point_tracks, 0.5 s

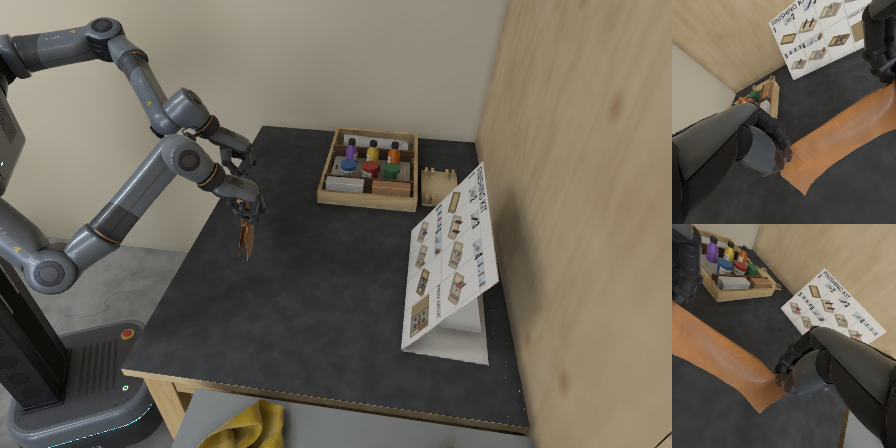R -213 -17 1045, -3 74 67, 97 -14 19, 0, tips 17 43 122, 24 57 124, 6 55 124, -14 43 56. L -258 -134 1184, 0 79 61, -97 14 -18, 0, tips 18 -44 121, 25 -58 124, 6 -57 124, -14 -43 56. Base. Camera 1679, 1 -77 -64
0: (239.5, 174.4, 0.965)
1: (241.1, 216.2, 1.043)
2: (249.6, 215.1, 1.047)
3: (0.017, 0.043, 0.122)
4: (0.024, 0.057, 0.124)
5: (0.006, 0.055, 0.124)
6: (-0.014, 0.043, 0.056)
10: (232.6, 132.2, 1.110)
11: (235.1, 173.6, 1.182)
12: (242.7, 172.7, 1.185)
13: (0.018, -0.044, 0.121)
14: (0.025, -0.058, 0.124)
15: (0.006, -0.057, 0.124)
16: (-0.014, -0.043, 0.056)
base: (0.000, 0.000, 0.000)

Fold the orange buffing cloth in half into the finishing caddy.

0: (243.3, 169.0, 0.948)
1: (244.6, 212.5, 1.025)
2: (253.0, 210.5, 1.031)
3: (0.020, 0.066, 0.111)
4: (0.024, 0.044, 0.118)
5: (0.006, 0.043, 0.118)
6: (-0.013, 0.043, 0.056)
10: (221.9, 129.0, 1.085)
11: (225.5, 171.7, 1.156)
12: (233.0, 170.2, 1.162)
13: (0.020, -0.063, 0.112)
14: (0.024, -0.045, 0.119)
15: (0.006, -0.045, 0.118)
16: (-0.013, -0.043, 0.056)
